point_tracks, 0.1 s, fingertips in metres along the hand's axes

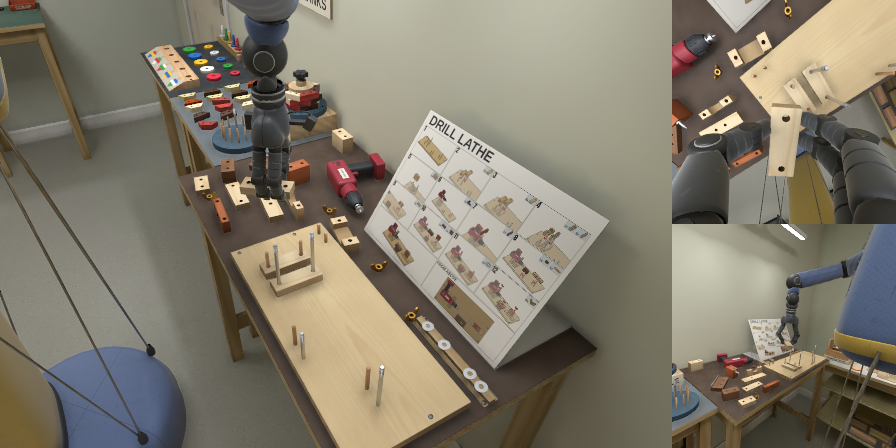R -119 -82 963, 0 77 63, -19 62 -76, 31, tips 0 -26 176, 15 28 178, -15 27 178. Base. Camera 749, 0 -78 -63
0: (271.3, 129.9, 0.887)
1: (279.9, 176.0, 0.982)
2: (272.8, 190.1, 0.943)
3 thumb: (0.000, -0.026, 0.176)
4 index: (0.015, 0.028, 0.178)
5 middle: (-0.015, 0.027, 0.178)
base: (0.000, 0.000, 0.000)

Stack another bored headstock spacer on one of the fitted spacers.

0: (278.1, 134.6, 0.869)
1: (283.6, 183.2, 0.959)
2: (281.7, 193.6, 0.931)
3 thumb: (0.000, -0.006, 0.168)
4 index: (0.015, 0.009, 0.172)
5 middle: (-0.015, 0.009, 0.173)
